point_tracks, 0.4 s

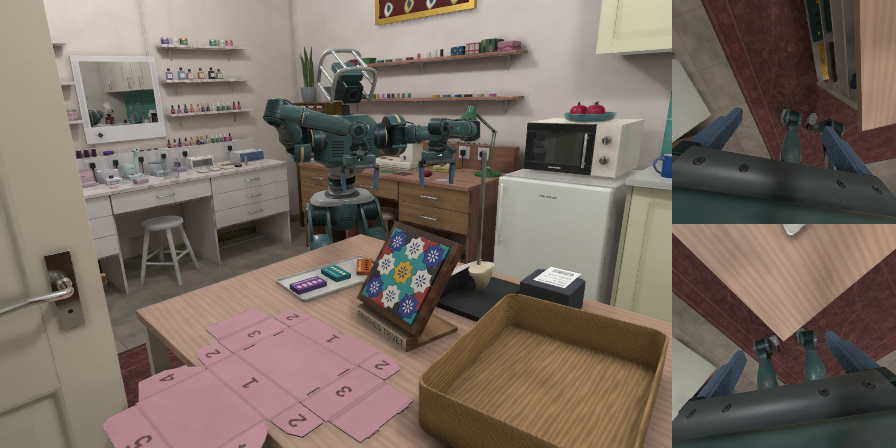R 89 -133 1639, 4 96 29, -97 10 -20, 110. L 387 -162 1716, 4 96 29, -97 10 -20, 110. Base. Camera 557, -4 -96 -29
0: (358.4, 154.1, 1.604)
1: (376.1, 185.3, 1.652)
2: (342.0, 188.3, 1.625)
10: (436.4, 149.6, 1.681)
11: (419.8, 182.3, 1.702)
12: (451.1, 179.5, 1.729)
base: (0.000, 0.000, 0.000)

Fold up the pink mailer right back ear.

0: (358.4, 154.2, 1.604)
1: (376.1, 185.4, 1.651)
2: (342.0, 188.4, 1.625)
10: (436.4, 149.7, 1.681)
11: (419.8, 182.4, 1.702)
12: (451.1, 179.6, 1.729)
base: (0.004, -0.025, 0.017)
